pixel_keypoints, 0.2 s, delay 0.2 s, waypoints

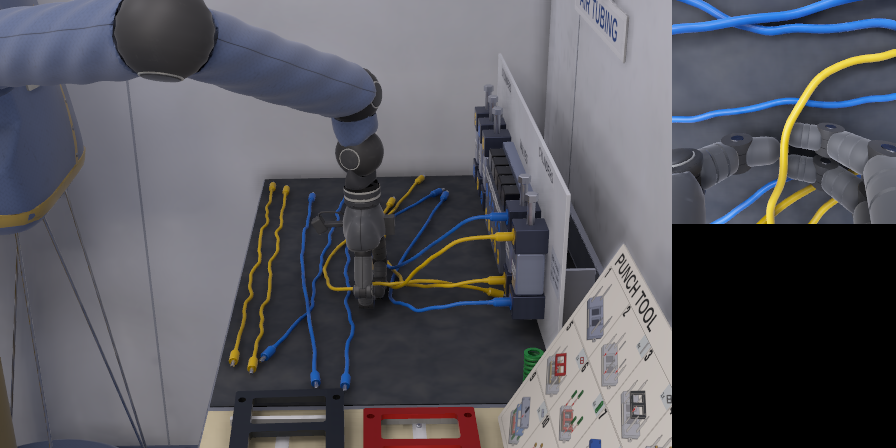R 57 127 1729, 7 92 39, 13 -40 91, 1, tips 0 -14 159, 15 10 160, -15 10 160. Base. Camera 821, -3 -92 -40

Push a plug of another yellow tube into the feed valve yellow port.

R496487488501589489502582487t500507500i500494500m500494500 B500500500
